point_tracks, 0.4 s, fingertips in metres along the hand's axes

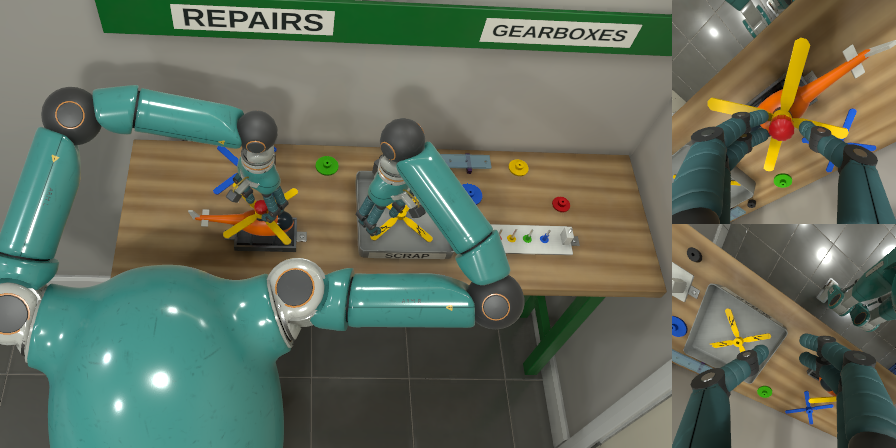R 90 -11 1363, -7 52 85, -79 49 -37, 34, tips 0 -26 146, 12 25 147, -12 25 147. L -152 -38 1446, -7 51 86, -78 -57 28, 33, tips 0 26 145, 12 -25 146, -12 -25 146. Base. Camera 1342, 7 -52 -85
0: (391.7, 180.4, 1.261)
1: (393.6, 210.1, 1.373)
2: (371.9, 224.0, 1.353)
3 thumb: (0.000, -0.026, 0.146)
4 index: (0.012, 0.025, 0.147)
5 middle: (-0.012, 0.025, 0.147)
10: (257.4, 169.1, 1.344)
11: (248.9, 196.4, 1.454)
12: (268.8, 211.3, 1.439)
13 thumb: (0.000, 0.026, 0.145)
14 index: (0.012, -0.025, 0.146)
15 middle: (-0.012, -0.025, 0.146)
base: (0.000, 0.000, 0.000)

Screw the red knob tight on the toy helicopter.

0: (391.6, 180.4, 1.261)
1: (393.7, 209.9, 1.373)
2: (371.8, 224.0, 1.353)
3 thumb: (0.000, -0.027, 0.146)
5 middle: (-0.012, 0.026, 0.147)
10: (257.2, 169.1, 1.344)
11: (248.5, 197.3, 1.453)
12: (269.6, 210.8, 1.440)
14 index: (0.012, -0.024, 0.146)
